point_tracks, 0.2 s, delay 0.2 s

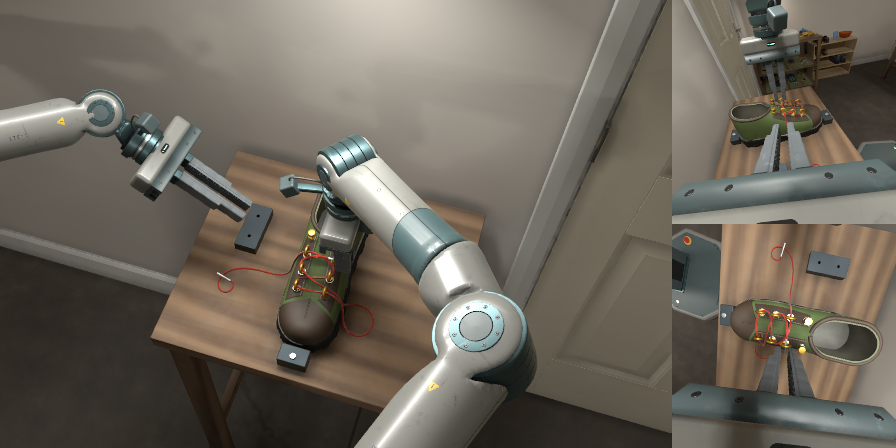R 14 58 1333, -1 53 85, 28 -82 51, 13. L -155 -25 1325, 79 56 25, -39 78 -49, 13. Base. Camera 1279, 1 -53 -85
0: (345.3, 219.2, 1.231)
1: (341.0, 267.2, 1.324)
2: (346.6, 249.9, 1.341)
10: (176.3, 164.7, 1.295)
11: (234.2, 215.5, 1.317)
12: (243.6, 199.5, 1.333)
base: (0.000, 0.000, 0.000)

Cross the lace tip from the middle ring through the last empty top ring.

0: (344.6, 220.5, 1.234)
1: (340.4, 268.2, 1.328)
2: (346.0, 250.9, 1.345)
10: (176.4, 164.7, 1.295)
11: (234.3, 215.5, 1.317)
12: (243.6, 199.5, 1.333)
